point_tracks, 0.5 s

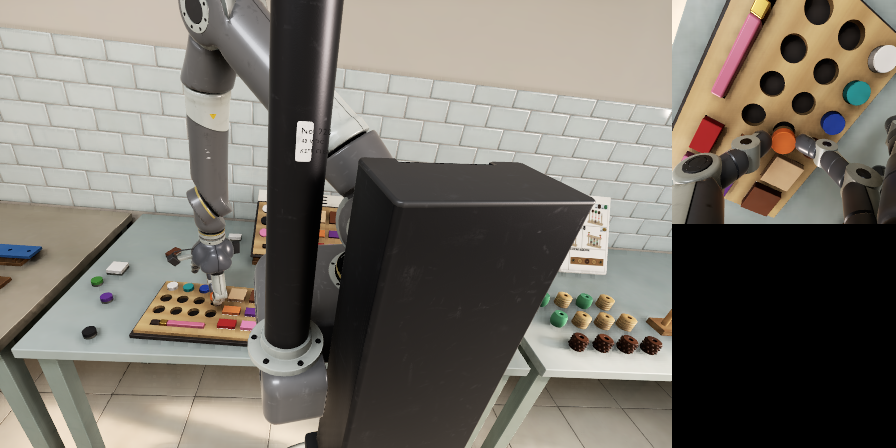R -323 183 912, -14 85 52, -49 -51 70, 24, tips 0 -25 176, 30 111 168, 0 22 178, -30 111 168. Base. Camera 689, 11 -87 -48
0: (212.2, 255.6, 0.850)
1: (216.3, 296.7, 0.896)
2: (212.3, 286.0, 0.927)
3: (0.000, -0.025, 0.176)
4: (0.030, 0.111, 0.168)
5: (0.000, 0.022, 0.178)
6: (-0.030, 0.111, 0.168)
base: (0.000, 0.000, 0.000)

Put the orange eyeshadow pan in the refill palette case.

0: (212.4, 258.8, 0.857)
1: (215.7, 297.6, 0.908)
2: (213.0, 290.5, 0.929)
3: (0.000, -0.022, 0.175)
4: (0.030, 0.111, 0.167)
5: (0.000, 0.017, 0.176)
6: (-0.030, 0.111, 0.167)
